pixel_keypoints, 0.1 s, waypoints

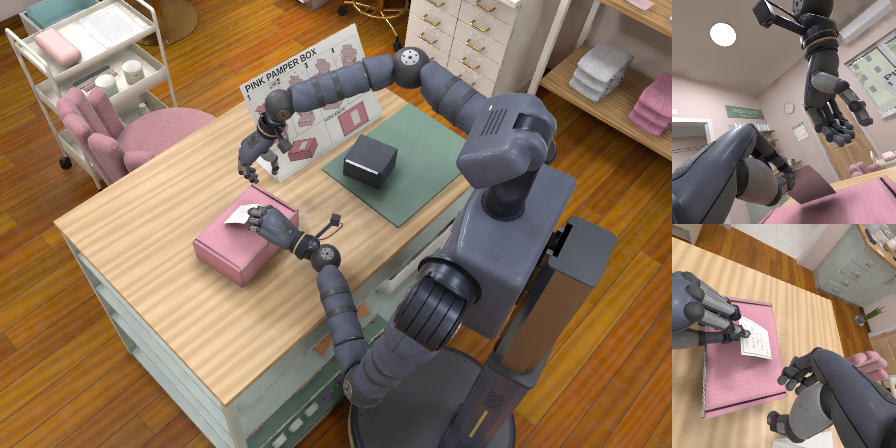R -184 -127 1598, 20 52 83, -94 33 2, 36, tips 15 21 124, 21 72 126, 4 72 126, -12 72 122, -27 74 109. L -207 -26 1549, -74 -18 65, 44 61 67, 0, tips 15 -39 124, 17 -51 125, 6 -44 67, -10 -41 59, -21 -41 53. Base. Camera 2233, 3 -59 -81

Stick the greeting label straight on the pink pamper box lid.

R407398499434434499411447499t500499500i500500500m500500500r500500500l500500500 L450500505420491505415484505t500496499i501506499m500500500r501501501l501500500 B500500500
